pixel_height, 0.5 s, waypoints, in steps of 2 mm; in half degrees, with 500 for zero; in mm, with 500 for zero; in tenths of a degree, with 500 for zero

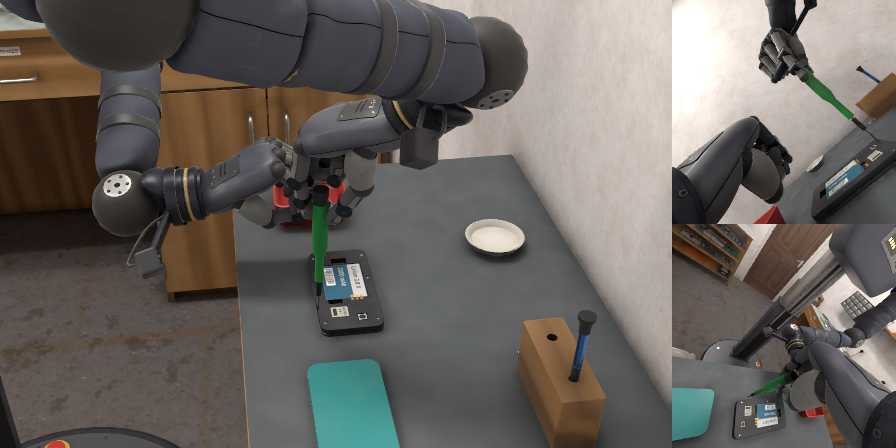R -12 459 708, -13 98 15, -93 -17 33, 0, tips 12 40 123, 15 64 126, 7 45 63, -10 43 56, -21 38 54. L -13 528 825, 86 49 15, -51 86 9, 0, tips 21 -44 81, 17 -48 124, 6 -44 74, -10 -40 66, -23 -38 60. Base. Camera 1489, 0 56 83, 100 1 0

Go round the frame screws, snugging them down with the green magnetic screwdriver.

R325212515t504520492i504476491m500498505r500498503l500502501 L326206481t500500500i500500501m500500501r500500500l500500500 B500500500
